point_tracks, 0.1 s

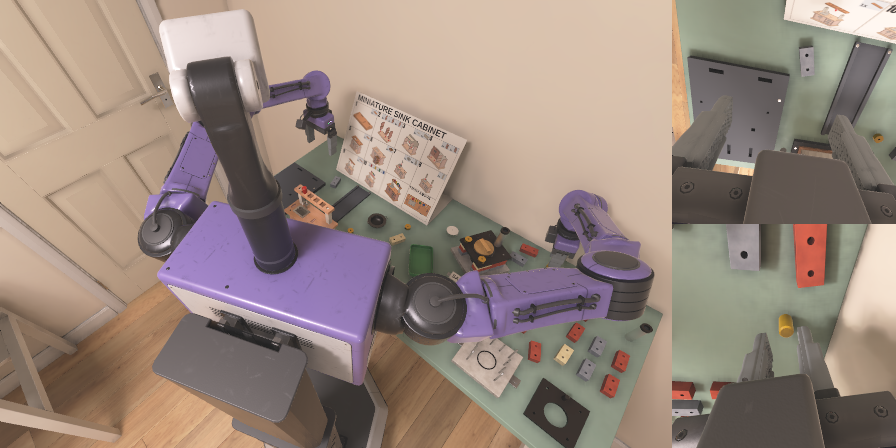R 629 101 944, 17 67 72, 49 -70 53, 27. L -49 -270 1119, 5 62 78, 72 52 -46, 94. Base. Camera 865, -5 -63 -78
0: (569.0, 231.1, 0.857)
1: (553.6, 264.7, 0.931)
2: (555.9, 252.4, 0.956)
10: (317.2, 112.0, 1.025)
11: (332.6, 150.3, 1.092)
12: (309.1, 136.6, 1.145)
base: (0.000, 0.000, 0.000)

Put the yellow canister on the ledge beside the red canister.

0: (566.5, 232.5, 0.867)
1: (551.5, 265.6, 0.941)
2: (553.8, 253.4, 0.966)
10: (317.2, 112.1, 1.025)
11: (332.5, 150.3, 1.093)
12: (309.0, 136.6, 1.145)
